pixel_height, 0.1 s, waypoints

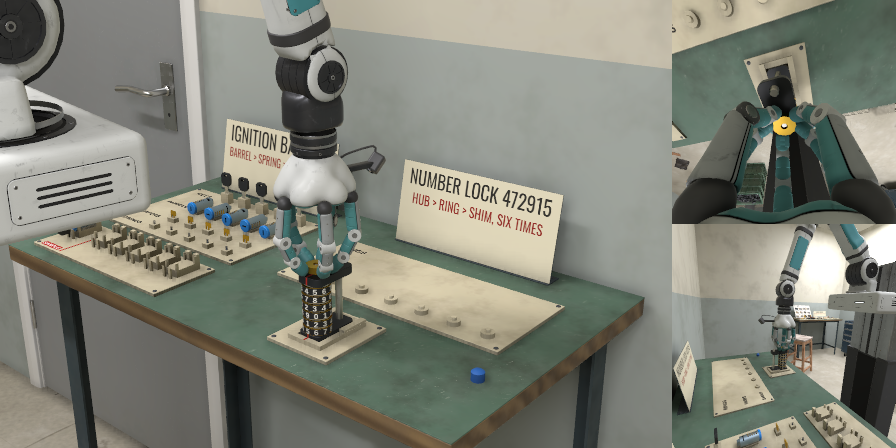R -32 480 1137, 0 100 1, -34 1 -94, 24, tips 0 -19 148, 20 -3 147, 14 15 148, -14 16 148, -16 -11 147. Base. Camera 593, -1 35 94, 100 1 0

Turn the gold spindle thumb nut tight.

R315261110500446500501t500498499i501498499m501502499r499503499l497502499 B501500500
